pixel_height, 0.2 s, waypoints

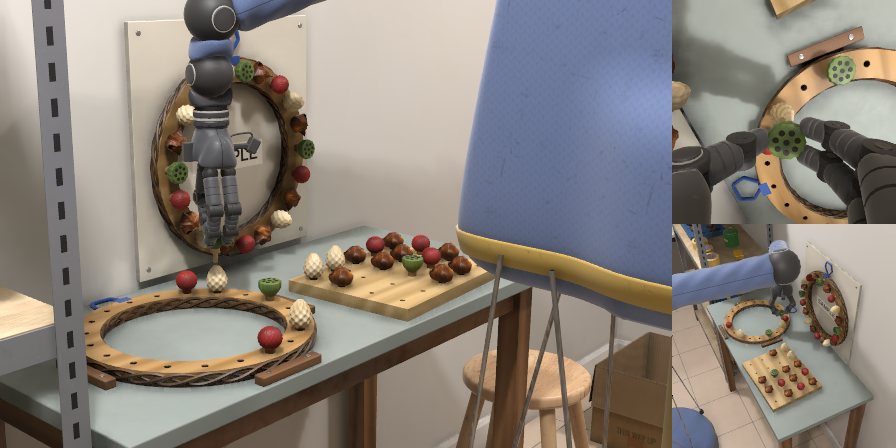R -204 414 1576, 0 100 -2, 42 -2 -91, 26, tips 0 -25 176, 15 24 178, -15 24 178. Base. Camera 546, 0 25 97, 100 0 0

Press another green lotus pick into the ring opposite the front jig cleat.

R175233131501500502485t500522491i500482494m500483494 B500500500
